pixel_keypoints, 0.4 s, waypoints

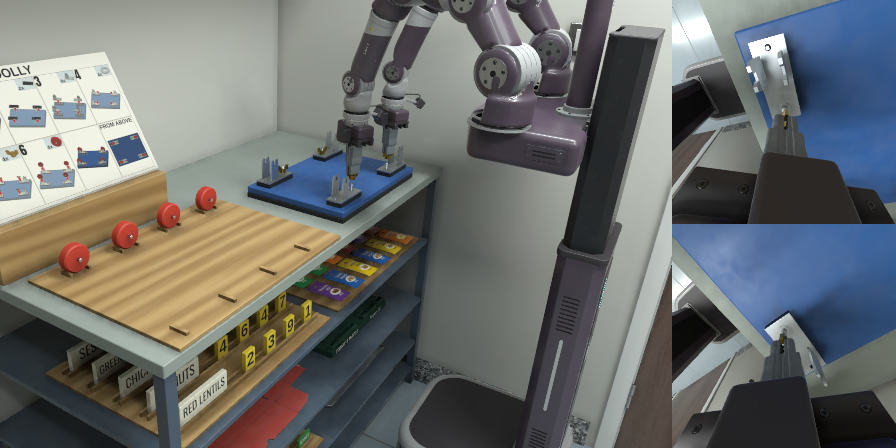R 151 -214 1754, -5 91 42, -57 -37 74, 3. L 44 -143 1586, -5 91 41, -57 -36 73, 3. Base. Camera 634, 5 -91 -42

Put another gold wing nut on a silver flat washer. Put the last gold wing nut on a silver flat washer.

R555329501553391503550389499 L519353502514419500517421504 B500500500
